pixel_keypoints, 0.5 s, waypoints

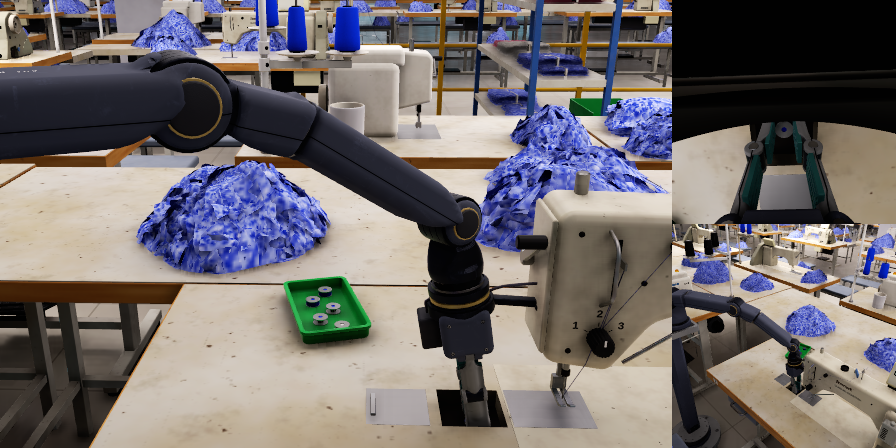R 155 206 783, 18 93 33, -4 34 -94, 20. Camera 462, -1 -94 -34

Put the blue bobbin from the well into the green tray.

R606532500617666498622689504
